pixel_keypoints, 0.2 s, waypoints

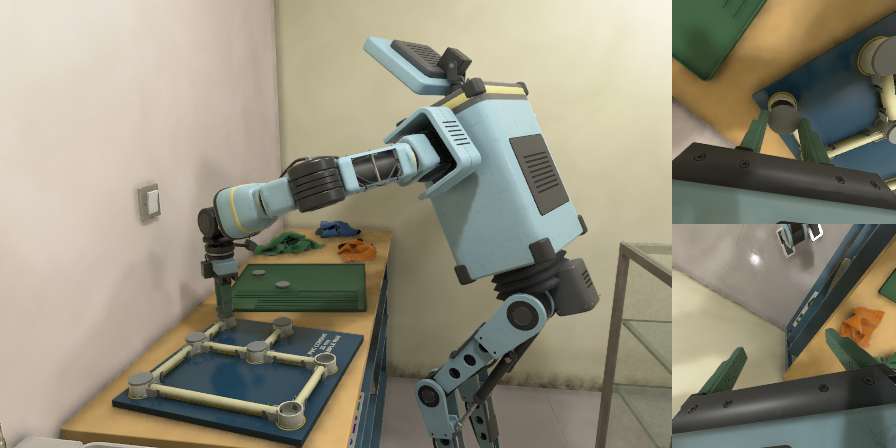R 364 -170 1751, 2 97 23, -82 15 -55, 110. L -271 195 1170, 2 98 22, 49 18 -85, 42. Base. Camera 1249, -2 -97 -23

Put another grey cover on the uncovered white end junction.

L385549502392624506385614498 B500500500
